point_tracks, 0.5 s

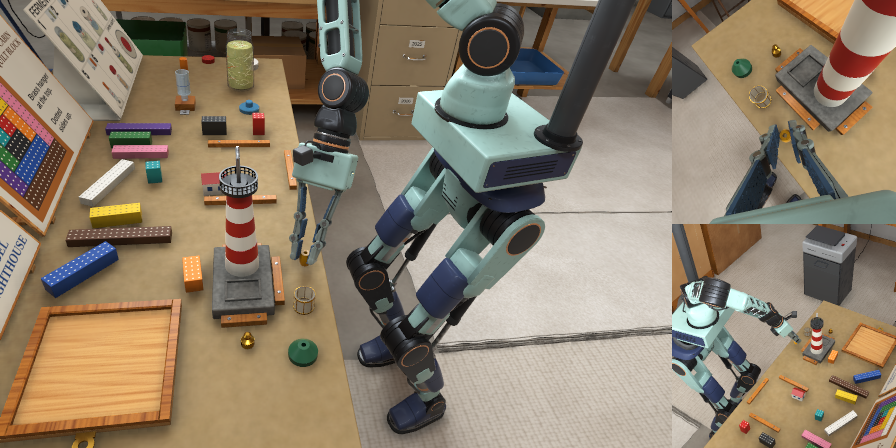R -54 46 873, -24 95 19, -94 -27 18, 19. Camera 644, 9 -77 -64
0: (320.3, 183.4, 0.851)
1: (314.8, 251.9, 0.870)
2: (294.4, 245.7, 0.877)

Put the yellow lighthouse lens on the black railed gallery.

0: (319.6, 137.3, 0.794)
1: (315.7, 211.4, 0.814)
2: (298.2, 207.9, 0.817)
